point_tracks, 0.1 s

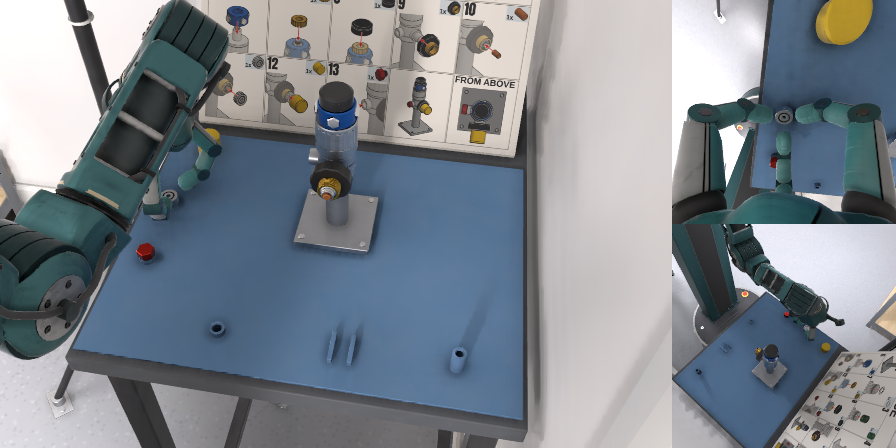R -201 -34 845, 0 68 74, 88 34 -32, 30, tips 0 -23 137, 20 12 136, -20 12 137. Base. Camera 613, -1 -67 -74
0: (147.2, 115.3, 0.757)
1: (150.4, 187.5, 0.853)
2: (184.1, 201.3, 0.837)
3: (0.000, -0.023, 0.137)
4: (0.020, 0.012, 0.136)
5: (-0.020, 0.012, 0.137)
base: (0.000, 0.000, 0.000)

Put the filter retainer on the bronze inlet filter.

0: (149.0, 123.6, 0.764)
1: (151.9, 194.1, 0.861)
2: (185.7, 208.0, 0.845)
4: (0.020, 0.011, 0.136)
